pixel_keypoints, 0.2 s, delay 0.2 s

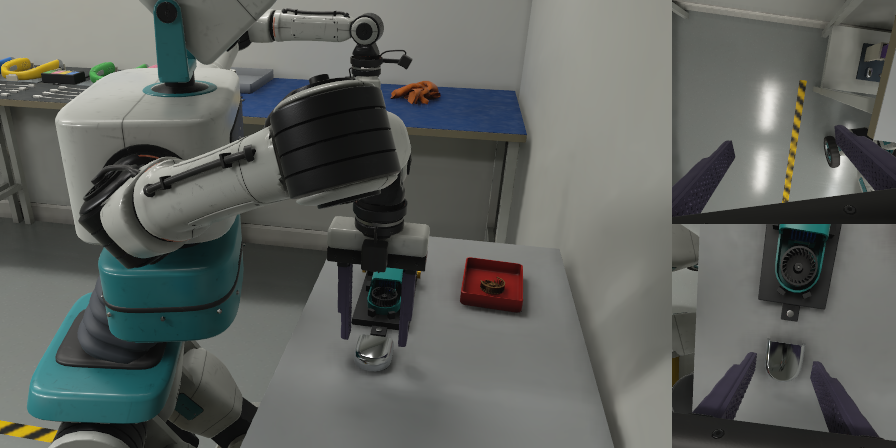R 55 153 866, -1 90 43, 98 10 -18, 70. L 63 -174 1388, -1 90 43, 7 43 -90, 128. Base. Camera 1373, 1 -90 -43

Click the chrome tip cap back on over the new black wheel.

R539575514506677513567689514 L528306500 B500500500
